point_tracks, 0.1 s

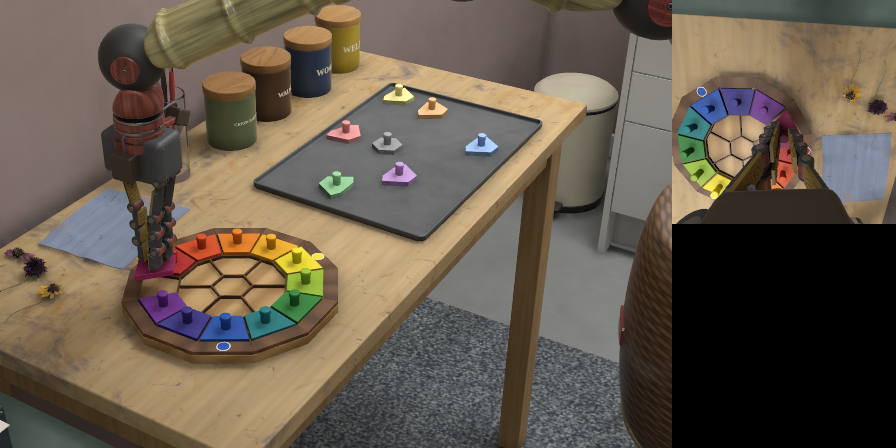R -248 33 1434, 0 85 53, -90 -24 37, 13. Base. Camera 1721, 0 -85 -53
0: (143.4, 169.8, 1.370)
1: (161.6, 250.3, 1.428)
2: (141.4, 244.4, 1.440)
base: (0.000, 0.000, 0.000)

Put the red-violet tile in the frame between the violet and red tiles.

0: (144.7, 169.0, 1.372)
1: (159.0, 248.3, 1.432)
2: (146.4, 244.6, 1.440)
